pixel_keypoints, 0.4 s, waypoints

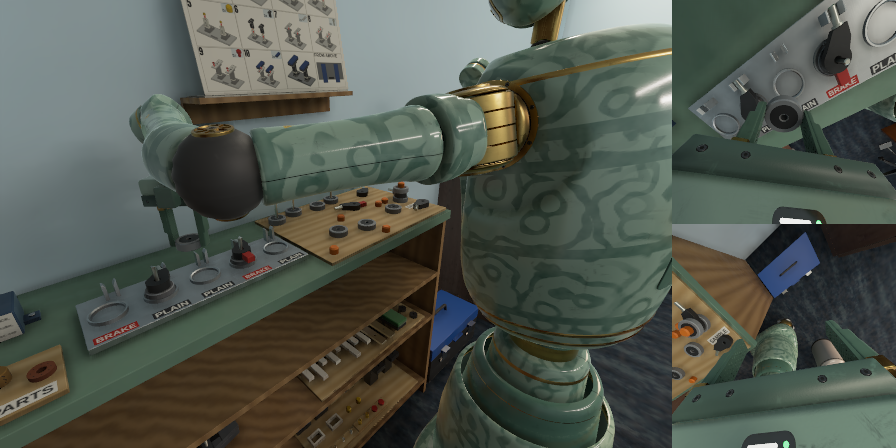R 430 -264 1062, 3 92 40, 94 -16 31, 110. L -277 28 608, 4 92 39, 100 -1 -7, 48. Base. Camera 371, -2 -92 -40

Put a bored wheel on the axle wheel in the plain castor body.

R633322499 L298447442332544447300544444 B500500500
